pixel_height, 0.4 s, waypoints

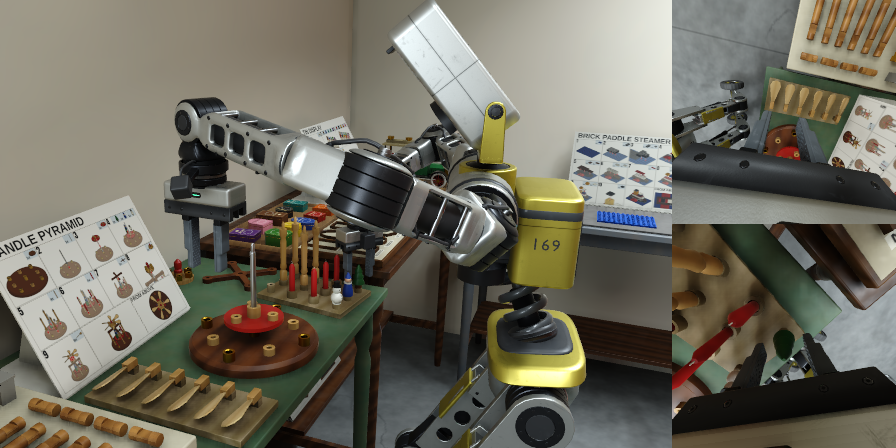R 67 578 1482, 0 100 -1, 84 0 54, 52. L -185 333 895, 0 100 0, -92 0 38, 36. Base. Camera 642, 1 29 96, 100 -2 0

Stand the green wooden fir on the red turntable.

R357279045500500500500 L207259309 B500500500
